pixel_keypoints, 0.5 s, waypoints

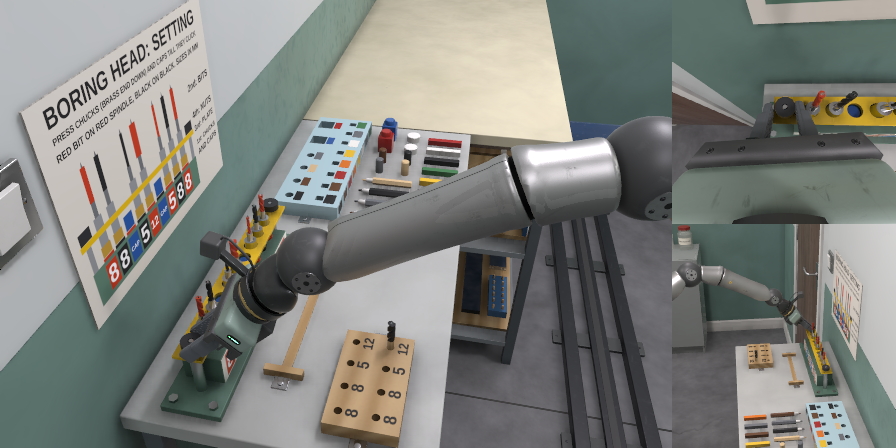R -186 156 785, -70 51 50, 14 -59 80, 32. Base. Camera 1515, -2 -81 -59

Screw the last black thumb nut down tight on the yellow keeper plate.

R419595524358693502363647507 B500500500
